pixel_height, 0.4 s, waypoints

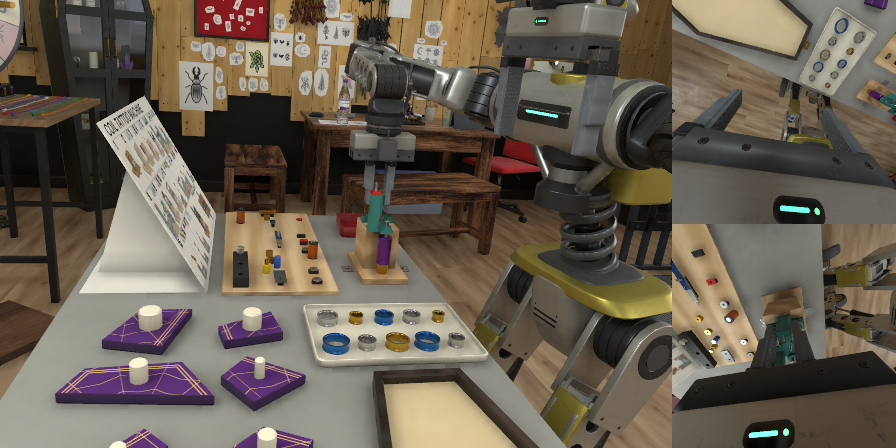R 95 252 980, 1 100 0, 98 -1 17, 23. L 217 64 564, 0 100 0, -35 0 94, 110. Base. Camera 383, 2 30 95, 100 -7 0

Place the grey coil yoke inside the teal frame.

R377189145500500500500 L540132319 B500500500
